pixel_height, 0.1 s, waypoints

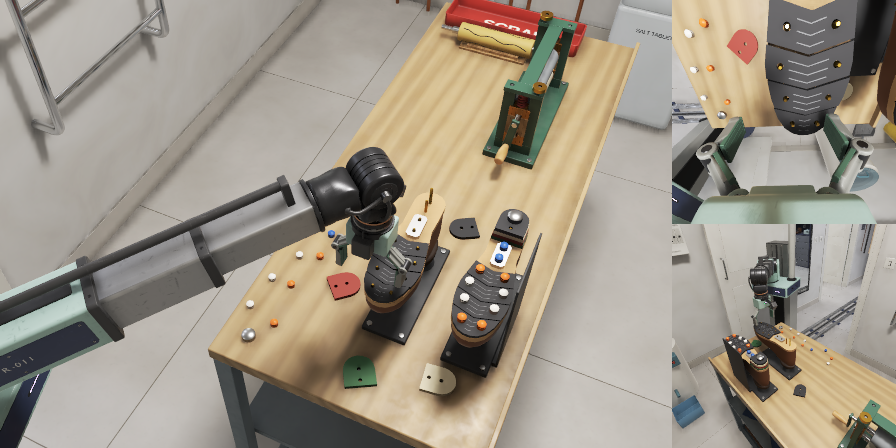R 48 1014 778, 0 100 0, 90 0 -44, 96. Base. Camera 1210, -1 75 66, 100 1 0

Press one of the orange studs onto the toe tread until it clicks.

R305278157500500500500 B500500500
